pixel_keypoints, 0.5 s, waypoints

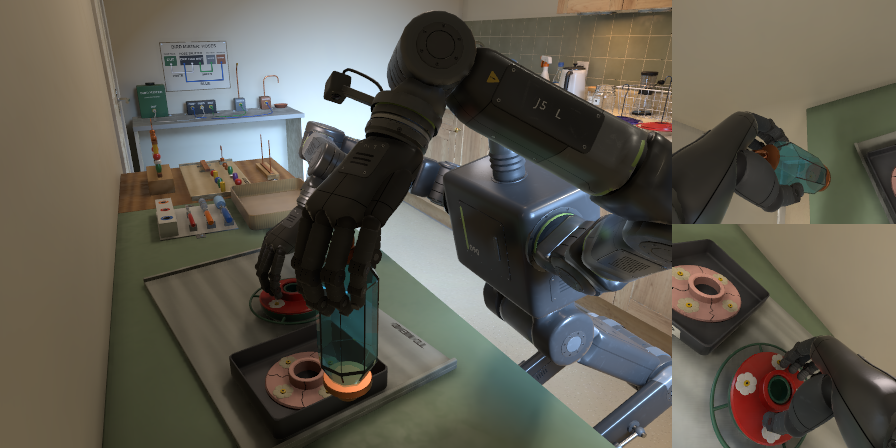R -76 108 866, 2 93 37, -78 24 -58, 62, tips 15 9 125, 21 85 126, 4 86 126, -12 81 122, -28 84 110. L 8 56 457, 2 93 36, 69 -28 67, 51, tips 15 -15 124, 21 -82 126, 4 -81 126, -13 -75 122, -28 -77 109. Base. Camera 1332, -2 -93 -37

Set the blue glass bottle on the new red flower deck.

R456479496480561498438583493t500496500i500504500m500502500r500507500l501505500 L495394582515550564480580587t501479496i499515497m501508498r500500500l500500500 B500500500
